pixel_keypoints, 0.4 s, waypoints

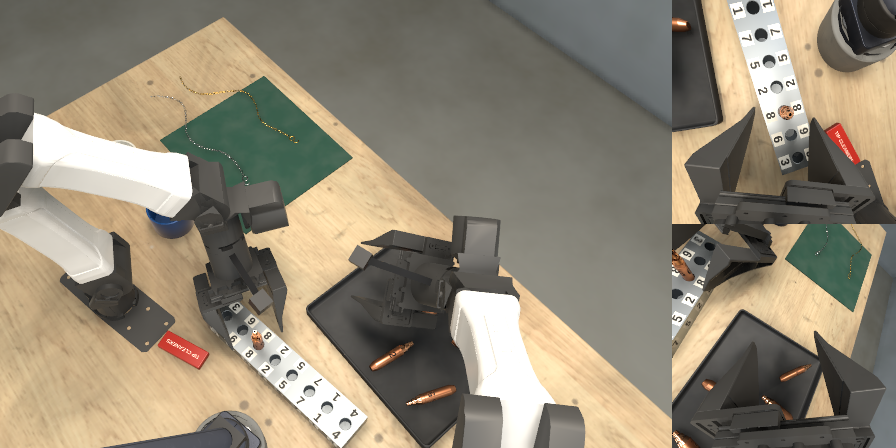R 39 67 890, -52 -6 85, 18 -98 5, 75. L -117 158 904, 17 83 53, -93 31 -18, 72. Camera 1759, 0 -50 -86

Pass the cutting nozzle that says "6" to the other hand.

R579585500520617500532520500 L383502485373623484438590486
